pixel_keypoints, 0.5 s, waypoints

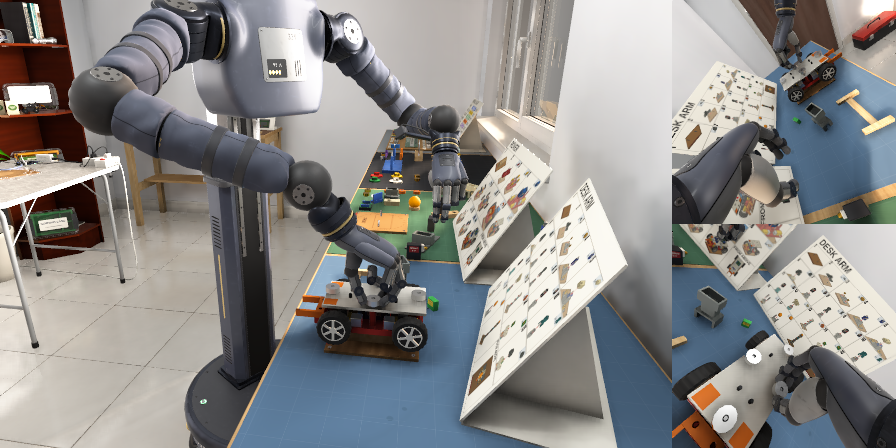R 60 120 752, 0 95 33, 99 -3 10, 16, tips 15 32 124, 24 63 125, 6 63 125, -10 41 57, -21 41 52. L 232 -25 1039, 0 94 33, 7 -33 94, 37, tips 14 -20 125, 23 -73 125, 7 -73 125, -10 -40 66, -21 -39 59. Base. Camera 1216, 0 -94 -33

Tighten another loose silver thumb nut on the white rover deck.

R537505502529605512541609493t503517495i498491498m500493497r499502499l500501499 L604405500599476503602489497t500500500r500500500l500500500 B500500500
